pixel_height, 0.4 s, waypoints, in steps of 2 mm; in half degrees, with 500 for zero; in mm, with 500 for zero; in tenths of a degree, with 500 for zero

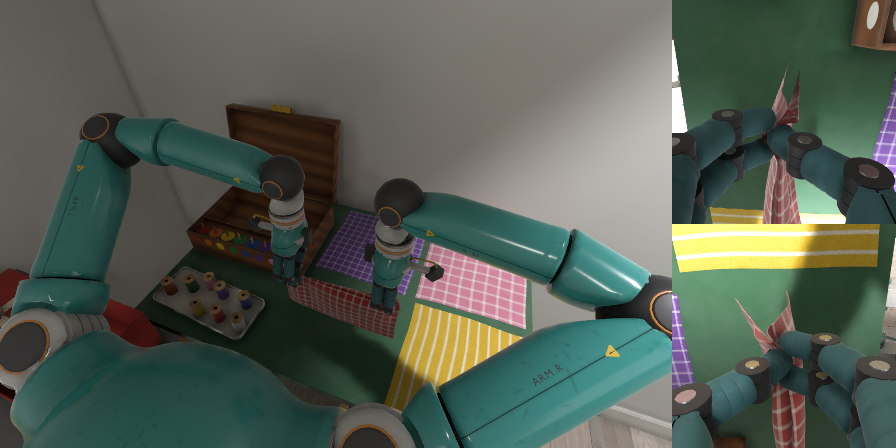R 81 537 368, 0 100 0, -38 0 -93, 0, tips 0 -4 143, 12 6 146, -12 3 144. L -96 538 440, -1 100 1, 38 0 93, 0, tips 0 -2 143, 12 -13 145, -12 -14 145. Base. Camera 1479, -2 68 74, 100 3 0

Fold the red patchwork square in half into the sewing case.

R385298472500500500500t500520487i500481491m500485492 L294270471500500499500t500479486i500517493m500520492 B500500500
